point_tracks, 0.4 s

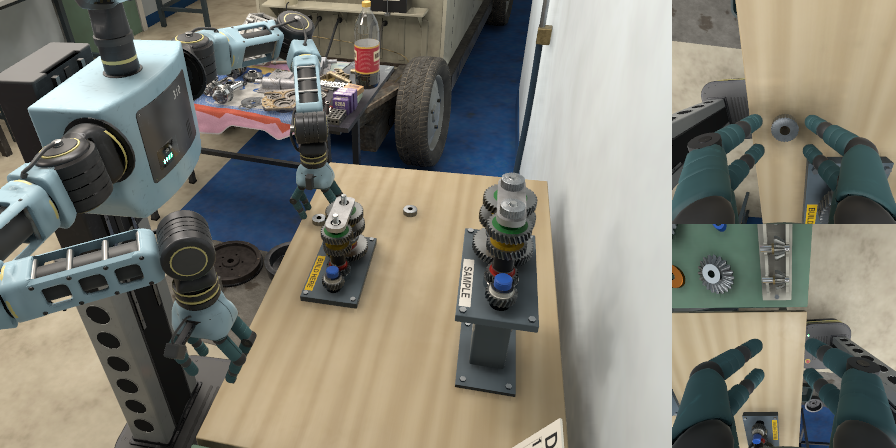R -176 202 850, 5 80 60, -97 -11 22, 43, tips 19 -30 131, 19 29 131, -19 30 131, -19 -30 131. L -43 -31 1372, 5 80 60, 97 12 -23, 43, tips 19 29 131, 19 -30 131, -19 -30 131, -19 30 131. Base. Camera 828, -5 -80 -60
0: (199.8, 302.1, 0.777)
1: (235.2, 364.0, 0.843)
2: (195.5, 357.1, 0.857)
3: (0.019, -0.030, 0.131)
4: (0.019, 0.029, 0.131)
5: (-0.019, 0.030, 0.131)
6: (-0.019, -0.030, 0.131)
10: (313.4, 166.7, 1.300)
11: (329.8, 211.6, 1.365)
12: (304.3, 208.6, 1.379)
13: (0.019, 0.029, 0.131)
14: (0.019, -0.030, 0.131)
15: (-0.019, -0.030, 0.131)
16: (-0.019, 0.030, 0.131)
base: (0.000, 0.000, 0.000)

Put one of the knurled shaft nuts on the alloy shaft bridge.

0: (200.0, 302.1, 0.777)
1: (235.4, 364.1, 0.843)
2: (195.7, 357.2, 0.857)
4: (0.019, 0.030, 0.131)
6: (-0.019, -0.031, 0.131)
10: (313.7, 173.0, 1.310)
11: (327.0, 216.9, 1.376)
12: (307.5, 214.6, 1.387)
13: (0.019, 0.021, 0.131)
14: (0.019, -0.022, 0.131)
15: (-0.019, -0.022, 0.131)
16: (-0.019, 0.022, 0.131)
